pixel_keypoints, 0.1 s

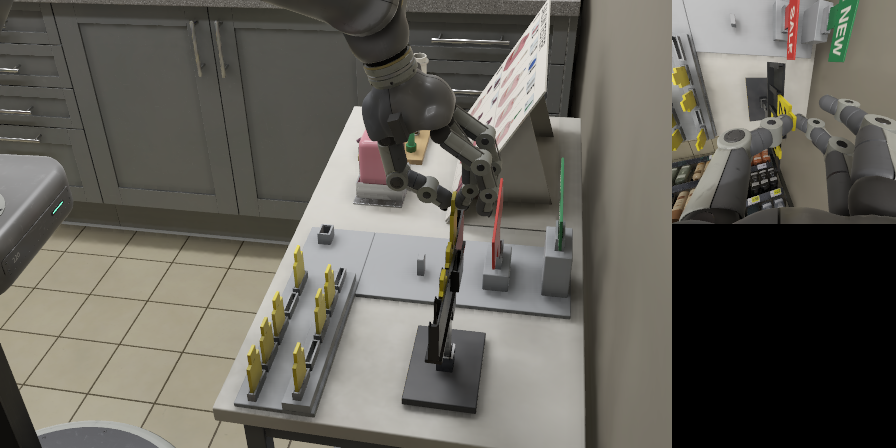R 137 -36 1049, 39 79 48, 89 -19 -41, 0, tips 0 0 171, 30 54 178, 0 22 181, -30 54 178. Base. Camera 835, -6 -82 -57

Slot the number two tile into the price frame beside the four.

R572367515t500502499i500501500m500489496r500500500 B500500500
